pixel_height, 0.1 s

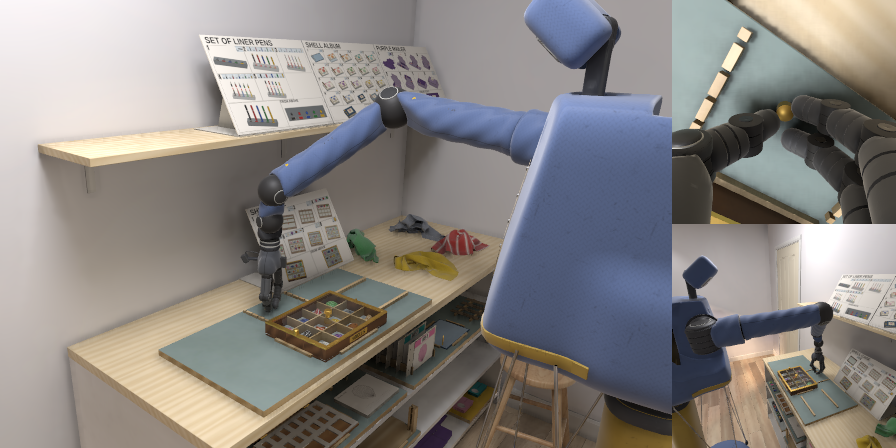R -177 732 1492, -1 100 0, 15 0 99, 4, tips 0 -15 176, 15 15 178, -15 8 177. Base. Camera 772, 1 30 95, 100 -3 0

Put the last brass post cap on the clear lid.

R269302040500500500496t500504499i500497499m500500500 B500500500
